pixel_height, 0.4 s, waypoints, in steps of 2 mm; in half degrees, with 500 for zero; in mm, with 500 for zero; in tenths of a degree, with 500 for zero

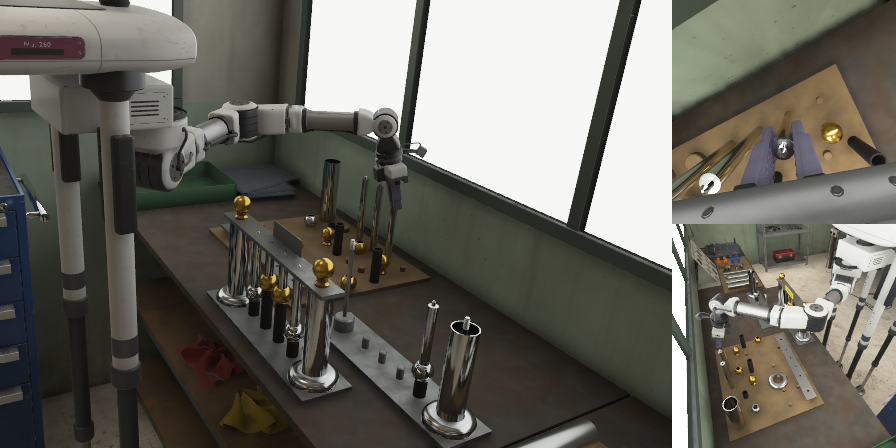R 212 564 1652, 25 97 8, 29 0 -96, 18. Base. Camera 1563, 3 36 93, 100 -9 0

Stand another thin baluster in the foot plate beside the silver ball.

R396193513500500500482 B500500500
